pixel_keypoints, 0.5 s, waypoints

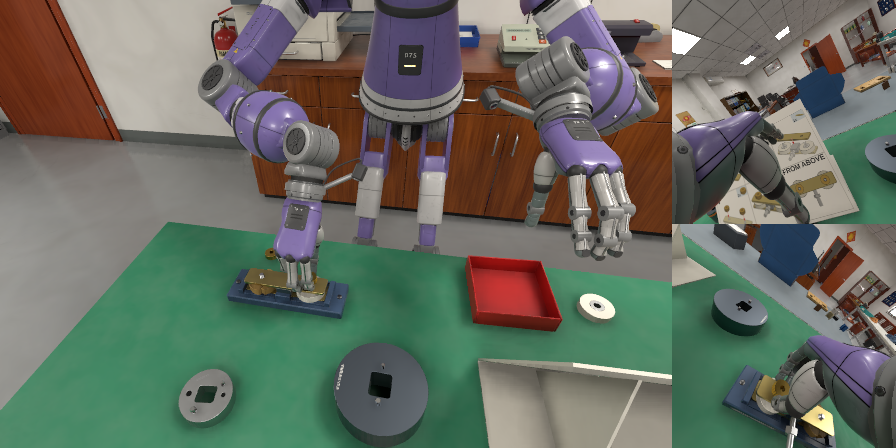R -48 91 624, 3 76 65, -28 63 -72, 19, tips 15 29 124, 24 63 126, 6 63 126, -10 40 59. L 273 9 444, -4 96 27, 0 -27 96, 96, tips 15 12 123, 21 -106 124, 4 -106 125, -13 -107 122. Base. Camera 534, -5 -76 -65

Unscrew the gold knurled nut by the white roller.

R465498503468570492476582514t500517495i499491498m500491497r500501498 L739360499694491499750532499t500500500r500500500 B500500500
